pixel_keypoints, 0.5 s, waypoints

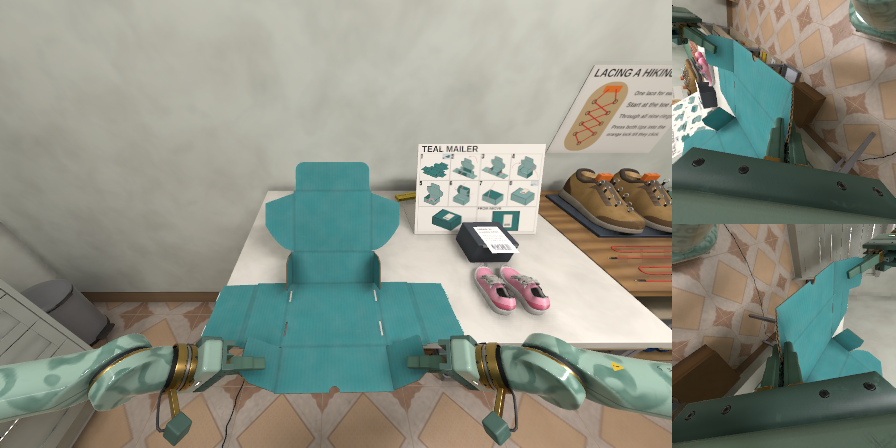R 154 272 469, -71 32 62, -66 -60 -45, 3. L -154 276 470, 71 33 63, -67 61 42, 3. Base. Head 0 38. Camera 1394, 0 -79 -62

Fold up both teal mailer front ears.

R645674525585709458580699477 L354676538414709471419700489 B500500500 E500501
